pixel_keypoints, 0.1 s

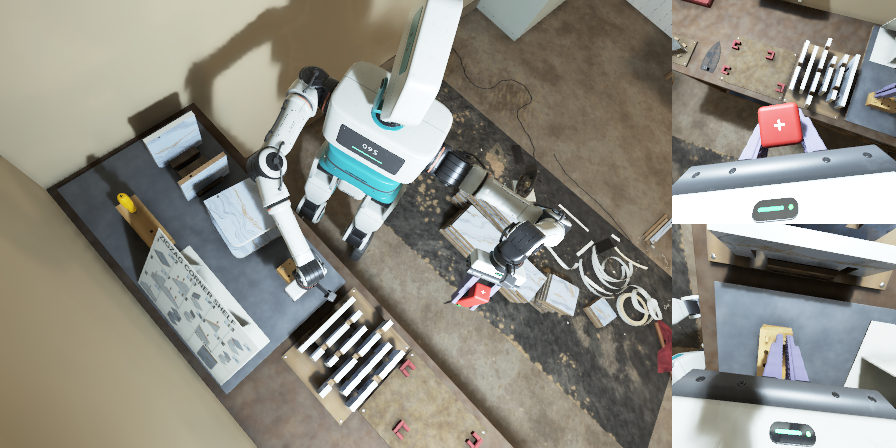R -115 214 1252, -18 33 93, -71 61 -36, 6. L 342 204 1011, -30 67 68, -93 -36 -5, 42. Base. Camera 1317, 18 -33 -93

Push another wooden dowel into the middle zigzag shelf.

R468585500466592498462597501 L652574499618608499635618499 B500500500
